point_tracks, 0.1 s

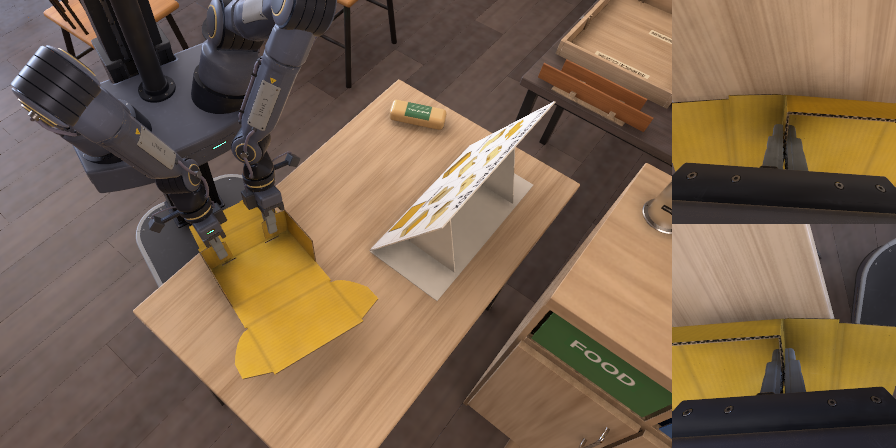R -260 63 1200, 23 70 67, -51 -50 70, 2. L -151 6 1237, 10 77 63, 50 51 -71, 2. Base. Camera 1086, 0 -53 -85
0: (198.2, 212.5, 1.119)
1: (221.5, 253.4, 1.192)
2: (218.0, 248.1, 1.208)
10: (260.0, 183.1, 1.161)
11: (271.9, 227.8, 1.229)
12: (268.0, 222.9, 1.244)
base: (0.000, 0.000, 0.000)

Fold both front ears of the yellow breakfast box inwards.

0: (194.3, 209.8, 1.135)
1: (218.8, 253.3, 1.196)
2: (216.0, 249.4, 1.212)
10: (257.7, 179.6, 1.179)
11: (272.4, 225.9, 1.236)
12: (269.1, 222.4, 1.251)
